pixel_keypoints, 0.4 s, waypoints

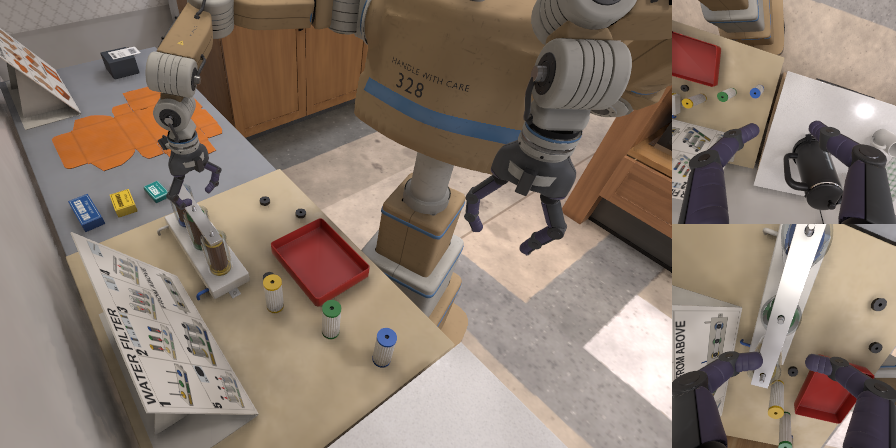R -319 -59 981, -3 70 72, 61 -55 56, 41, tips 0 -29 130, 0 29 130. L 232 14 586, -3 69 72, 83 42 -37, 54, tips 0 35 146, 0 -35 147. Base. Camera 888, 4 -69 -72

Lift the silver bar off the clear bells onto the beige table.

R344404524342473525369456519t500500500i500500500 L696413500692532498637496501t500500500i500500500 B500500500
